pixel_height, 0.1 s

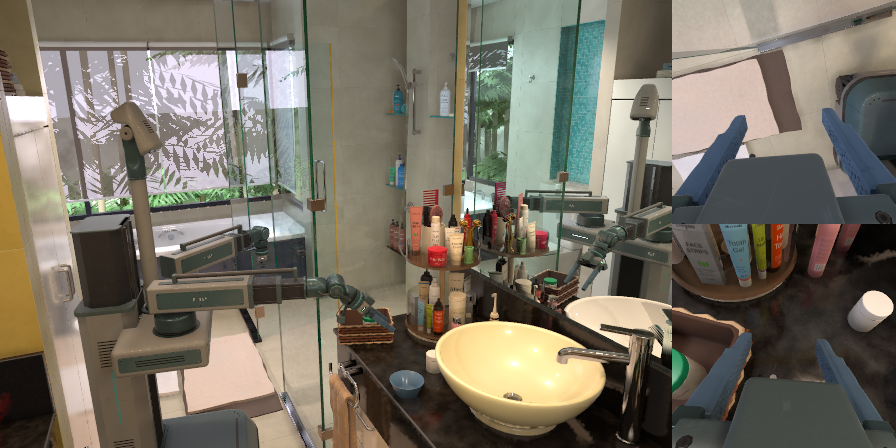R 153 773 1562, 73 67 16, 21 0 -98, 68. L -369 852 2203, 0 100 0, 21 0 -98, 80. Camera 880, -1 26 97, 100 3 0

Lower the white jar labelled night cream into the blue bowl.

R396329105499501501500 L263280028500500500500
